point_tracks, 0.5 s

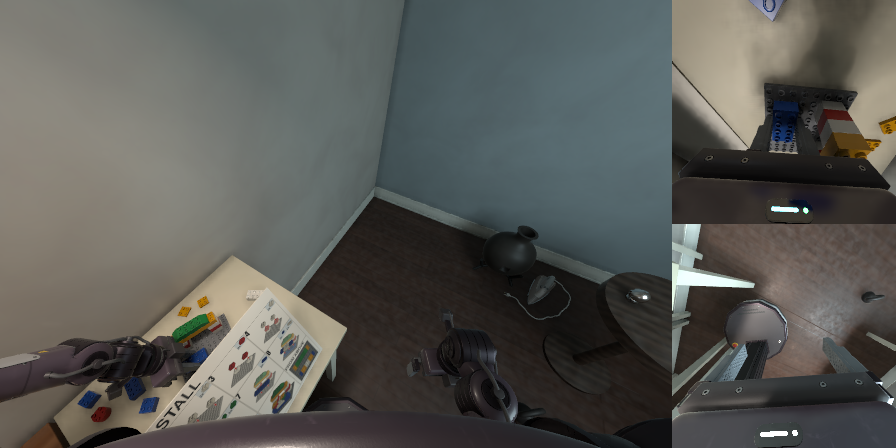R 248 371 589, 0 67 74, 100 -1 1, 110. L -415 394 673, 24 49 84, -62 -58 52, 30. Base. Camera 803, 0 -67 -75
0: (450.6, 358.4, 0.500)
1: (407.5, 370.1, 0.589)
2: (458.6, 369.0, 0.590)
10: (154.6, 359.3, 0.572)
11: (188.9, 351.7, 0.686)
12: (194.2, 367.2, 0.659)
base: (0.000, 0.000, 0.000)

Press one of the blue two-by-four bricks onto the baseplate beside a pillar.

0: (450.7, 358.5, 0.500)
1: (407.5, 370.1, 0.588)
2: (458.6, 369.0, 0.590)
10: (155.5, 360.0, 0.578)
11: (189.9, 354.0, 0.688)
12: (194.1, 366.1, 0.668)
